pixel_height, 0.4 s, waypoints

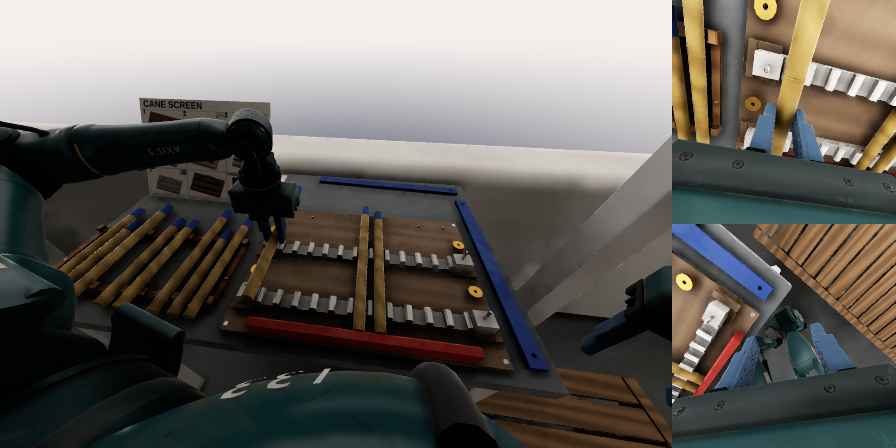R 335 288 78, -1 100 0, 69 1 -72, 61. L -128 332 332, -1 100 0, 99 1 -13, 20. Base. Head 22 42. Camera 426, 0 67 74, 100 0 0

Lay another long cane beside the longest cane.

R634368138 L338243082500500499480 B500500500
